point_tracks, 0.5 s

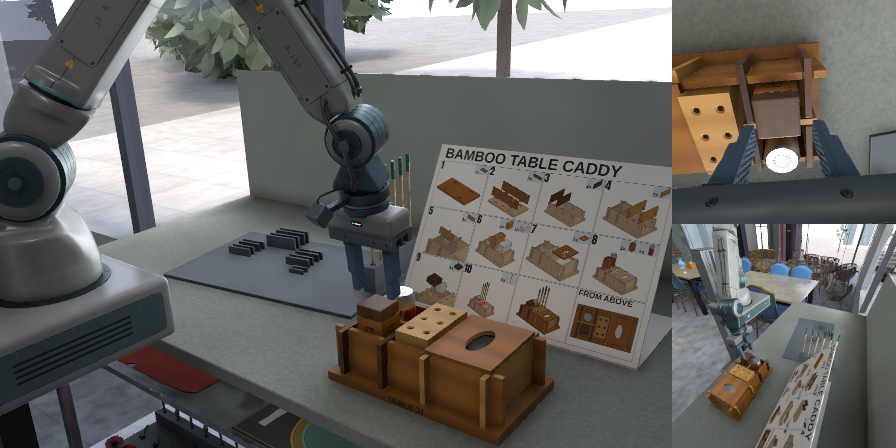R 57 87 991, 13 91 39, -76 -16 63, 51. Base. Camera 1345, -7 -95 -32
0: (365.3, 207.1, 0.944)
1: (395.1, 289.3, 0.969)
2: (355.7, 278.6, 1.014)
base: (0.000, 0.000, 0.000)

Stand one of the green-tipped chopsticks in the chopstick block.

0: (364.0, 148.8, 1.033)
1: (386.0, 225.5, 1.061)
2: (355.9, 220.1, 1.094)
